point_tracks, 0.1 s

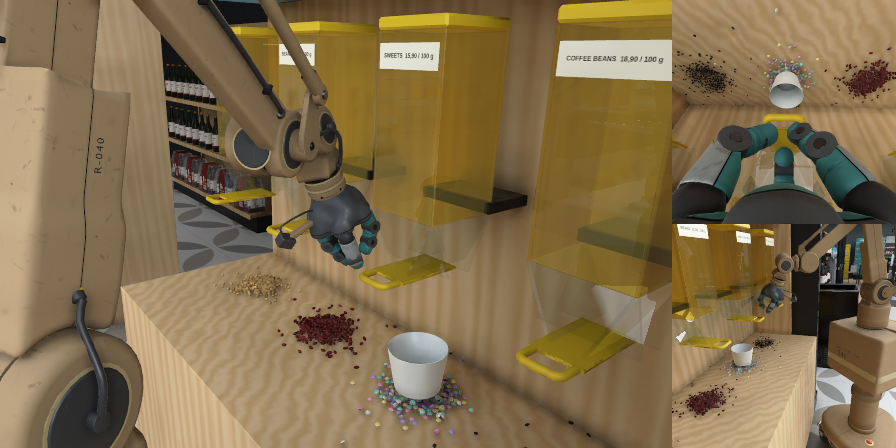R 28 47 871, 33 82 47, -14 -45 88, 18, tips 0 -18 118, 13 8 121, -21 12 118. Camera 1361, 1 -95 -30
0: (327.3, 189.7, 0.814)
1: (354.4, 258.2, 0.854)
2: (350.4, 246.6, 0.887)
3: (0.000, -0.018, 0.118)
4: (0.013, 0.008, 0.121)
5: (-0.021, 0.012, 0.118)

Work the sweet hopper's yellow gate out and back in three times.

0: (319.6, 181.2, 0.803)
1: (348.7, 255.1, 0.832)
2: (342.5, 235.7, 0.887)
3: (0.000, -0.030, 0.120)
4: (0.028, 0.017, 0.121)
5: (-0.032, 0.018, 0.120)
